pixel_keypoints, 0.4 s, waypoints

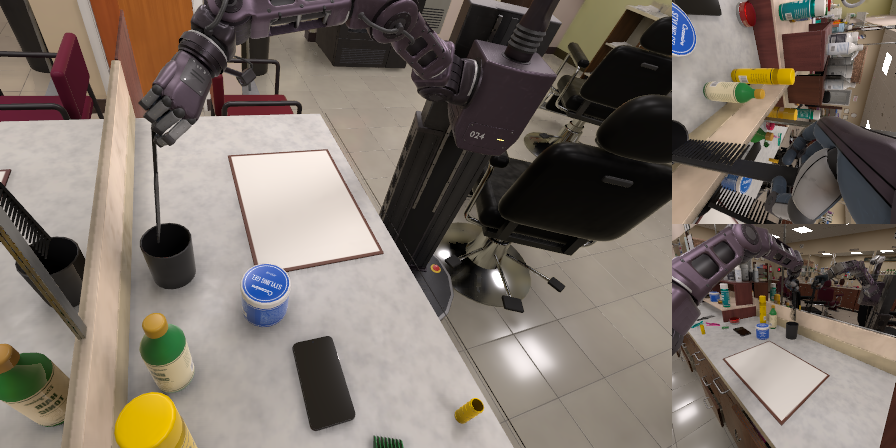R -256 -126 494, -79 54 29, 27 73 -63, 7, tips 15 26 91, 15 54 91, 5 38 53, -9 36 47, -18 35 43. Camera 622, 17 -68 -71

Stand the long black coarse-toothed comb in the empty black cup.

R381364634329427619329439632t501510495i502491495m500500500r500500500l500500500
